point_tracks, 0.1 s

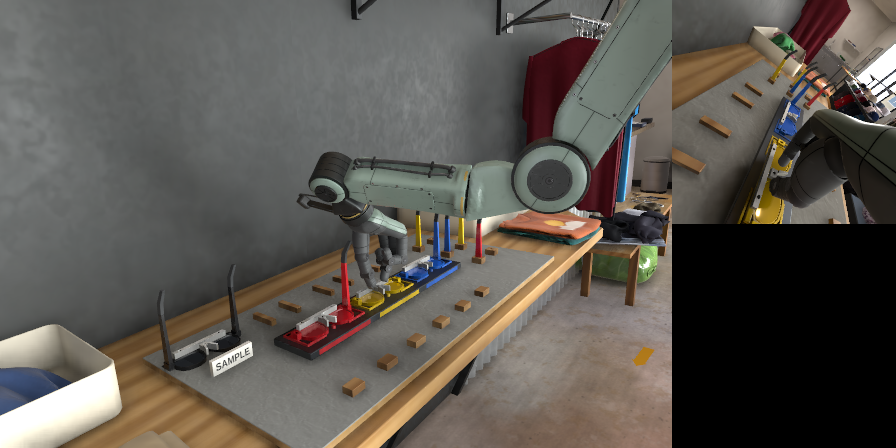R 86 107 1011, 7 96 28, 71 -24 66, 9, tips 20 36 149, 21 76 150, 8 53 85, -13 48 79. Base. Camera 436, -5 -96 -26
0: (374.2, 219.0, 0.977)
1: (372.4, 277.8, 1.001)
2: (381.8, 273.4, 1.020)
3: (0.020, 0.036, 0.149)
4: (0.021, 0.076, 0.150)
5: (0.008, 0.053, 0.085)
6: (-0.013, 0.048, 0.079)
base: (0.000, 0.000, 0.000)

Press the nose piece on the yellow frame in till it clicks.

0: (371.0, 217.8, 0.972)
1: (367.7, 277.4, 0.993)
2: (377.2, 273.4, 1.012)
4: (0.021, 0.075, 0.150)
5: (0.008, 0.053, 0.088)
6: (-0.013, 0.048, 0.080)
